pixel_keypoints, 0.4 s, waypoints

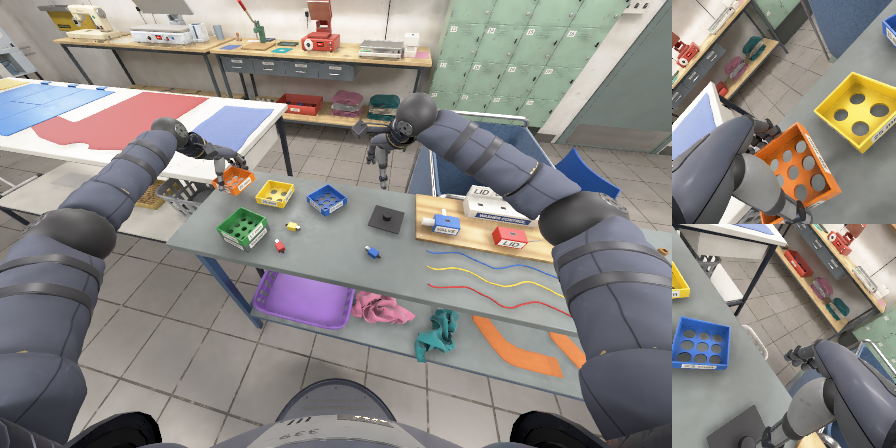R 114 -146 627, 0 66 75, -19 -73 65, 96, tips 15 -12 123, 21 106 124, 4 106 125, -13 107 122, -28 104 102. L -339 -153 743, 0 67 75, -46 66 -59, 93, tips 15 8 124, 21 -100 124, 4 -101 125, -12 -100 121, -28 -94 107. Camera 1387, 0 -66 -75

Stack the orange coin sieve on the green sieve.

R546358499 L382377449385443459407418451t499481503i499514502m500503501r500503501l500500500
